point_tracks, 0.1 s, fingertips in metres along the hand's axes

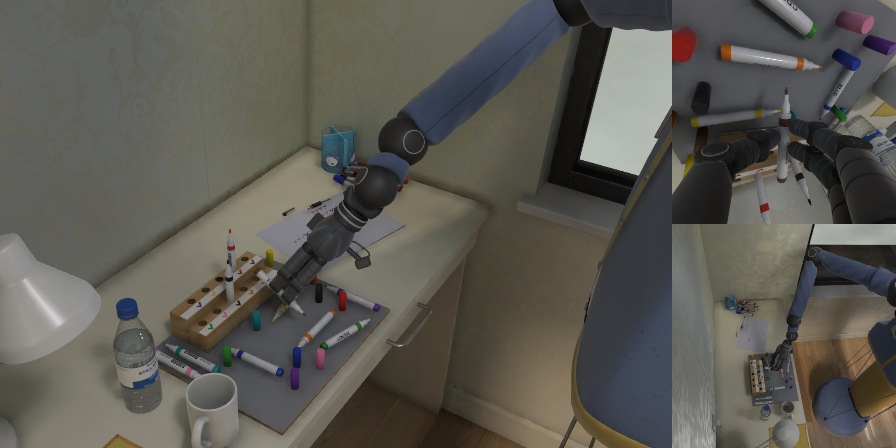R -92 122 1315, -62 71 33, -29 18 -94, 9, tips 0 -16 177, 15 15 178, -15 16 179. Base. Camera 922, 3 -83 -56
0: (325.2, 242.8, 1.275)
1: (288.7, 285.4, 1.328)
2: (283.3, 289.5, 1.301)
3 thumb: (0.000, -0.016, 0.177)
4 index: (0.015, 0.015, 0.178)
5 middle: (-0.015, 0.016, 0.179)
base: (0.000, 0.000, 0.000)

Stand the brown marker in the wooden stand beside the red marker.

0: (329.8, 238.4, 1.286)
1: (286.7, 278.0, 1.329)
2: (281.2, 277.5, 1.311)
3 thumb: (0.000, -0.010, 0.174)
4 index: (0.015, 0.010, 0.176)
5 middle: (-0.015, 0.011, 0.177)
